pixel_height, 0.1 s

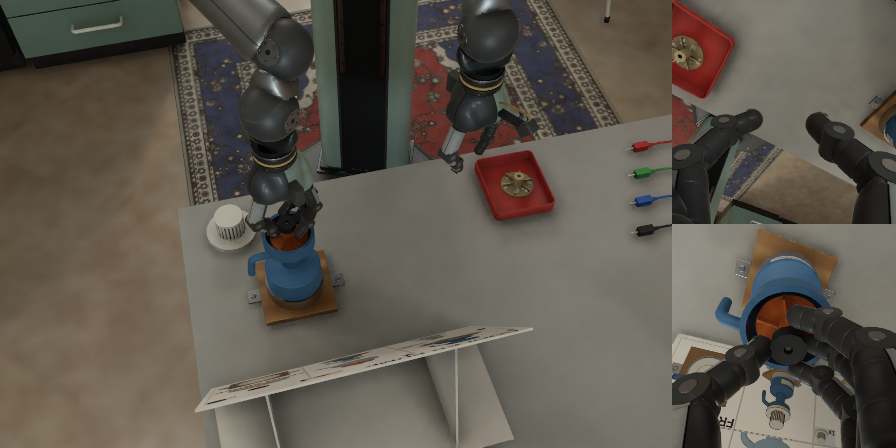R -109 944 695, 0 100 -1, 82 1 58, 22, tips 0 -17 145, 23 11 146, 0 22 147, -23 9 146. L 169 903 785, 0 100 -1, -75 -1 -67, 31, tips 0 25 145, 23 -102 129, 0 -23 146, -23 -100 132. Base. Camera 1135, -3 81 59, 100 3 0

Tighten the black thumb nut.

R285220190500555500485t500507498i500500499m500494498r500500500 L469153232500500500499t500500500i500500500m500501500r500496496 B500500500
